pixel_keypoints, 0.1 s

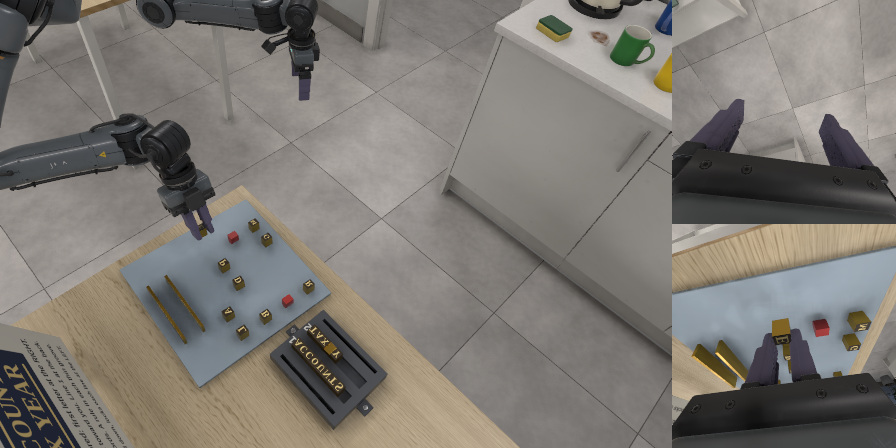R -284 12 1042, 16 77 62, 76 -49 43, 19. L -97 -384 1339, -7 59 80, -23 -79 56, 94. Base. Camera 932, 7 -59 -80

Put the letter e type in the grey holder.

R357444470370520474383509471 L464232500 B500500500
